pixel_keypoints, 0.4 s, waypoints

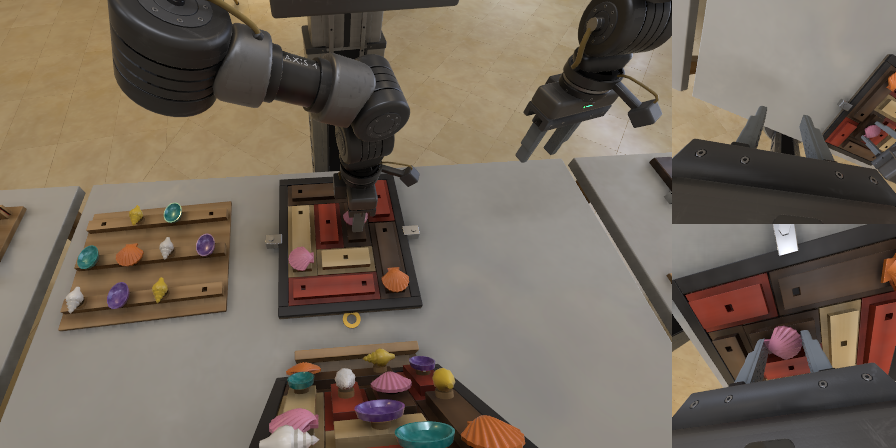R 40 -18 687, -1 54 84, 9 84 -54, 47. L 342 -125 577, -1 54 84, -95 27 -18, 47. Camera 1393, 1 -54 -84

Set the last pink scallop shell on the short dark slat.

R523429506517469503521506508
